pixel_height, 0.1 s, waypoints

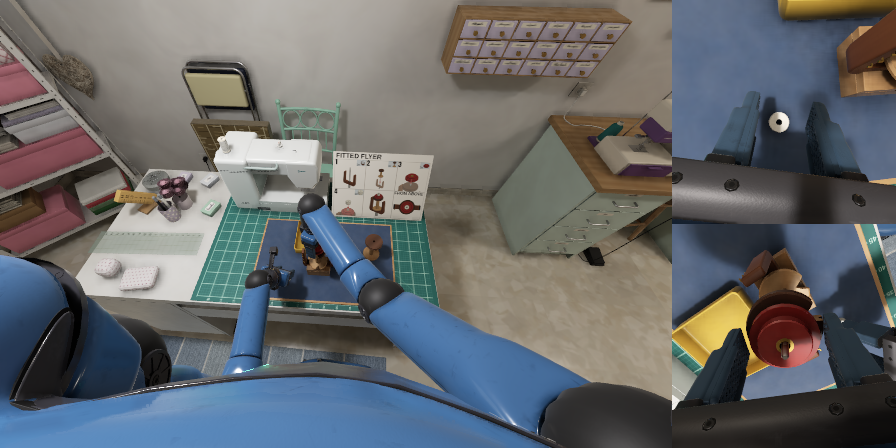R -68 775 431, 0 100 0, -42 0 -91, 66. L -192 901 390, 16 84 52, 95 0 -30, 42. Base. Camera 977, 0 83 56, 100 0 0

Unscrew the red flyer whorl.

R316245202500578500500 L285271077500500500500 B500500500
